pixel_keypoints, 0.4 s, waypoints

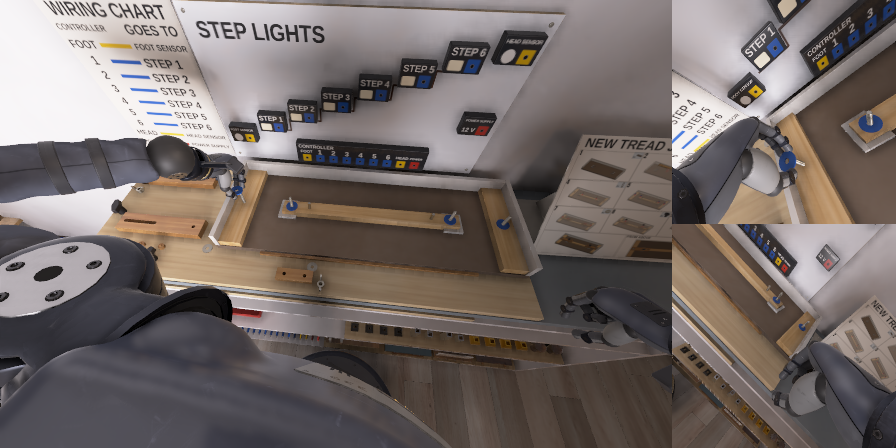R 434 181 452, 0 56 83, -12 -82 55, 8, tips 15 30 125, 15 63 126, 6 43 74, -10 40 66, -21 39 59. L -262 -92 652, 0 56 83, -10 82 -56, 23, tips 15 -27 124, 24 -64 125, 7 -66 125, -10 -43 56, -22 -42 50. Base. Head 26 56. Camera 1469, 0 -56 -83

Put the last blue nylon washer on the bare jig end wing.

R801618501741661497729632504t500500500i499501500m500500500r500500500l500500500 L385392505401453511405441498t501488497i499507498m500506498r500500500l501501501 B500500501 E499500
